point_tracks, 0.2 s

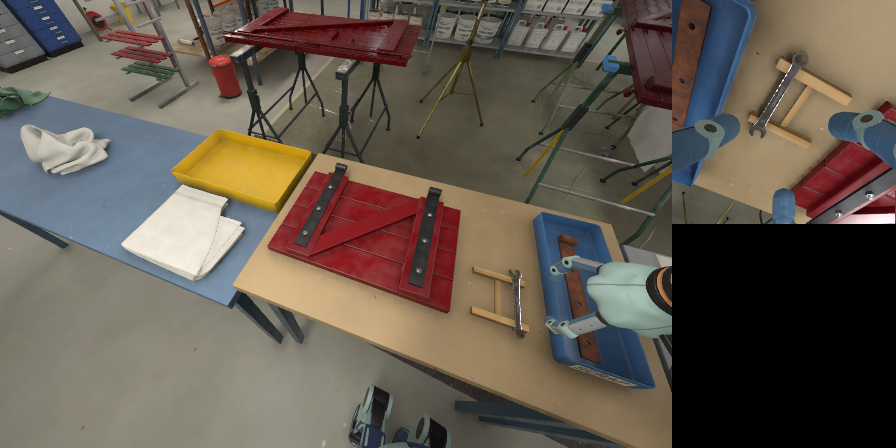R 400 136 411, 9 38 92, -93 -31 22, 70, tips 0 -43 145, 38 21 146, -37 21 146. Base. Camera 582, 0 -58 -81
0: (646.1, 295.5, 0.300)
1: (599.5, 313.0, 0.401)
2: (539.5, 292.9, 0.420)
3: (0.000, -0.043, 0.145)
4: (0.038, 0.021, 0.146)
5: (-0.037, 0.021, 0.146)
base: (0.000, 0.000, 0.000)

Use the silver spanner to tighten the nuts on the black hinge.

0: (667.8, 298.4, 0.272)
1: (618.2, 315.8, 0.370)
2: (550.4, 294.7, 0.394)
3: (0.000, -0.043, 0.146)
5: (-0.038, 0.022, 0.146)
